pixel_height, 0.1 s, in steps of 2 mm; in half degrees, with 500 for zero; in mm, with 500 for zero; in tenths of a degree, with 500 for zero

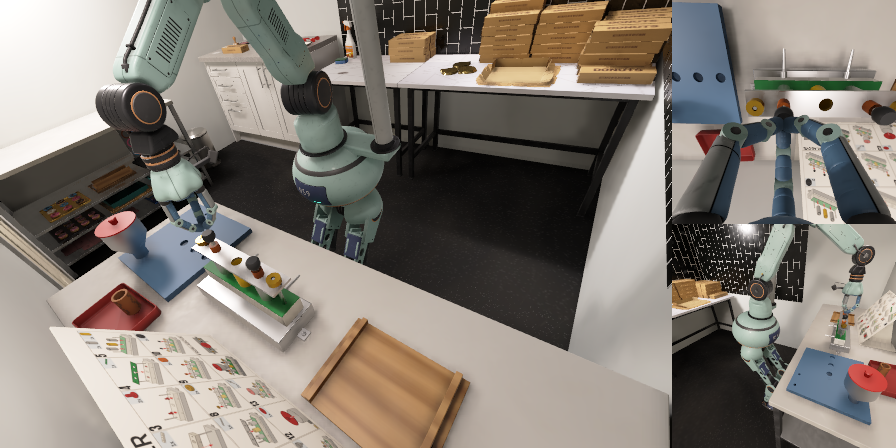R -352 374 491, 0 100 0, 41 0 -91, 0, tips 0 -9 145, 6 3 145, -6 3 145. Base. Camera 1397, -11 65 75, 99 17 0

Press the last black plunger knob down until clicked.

R204227506500500500502t500498502i503502502m498502501 B500500500
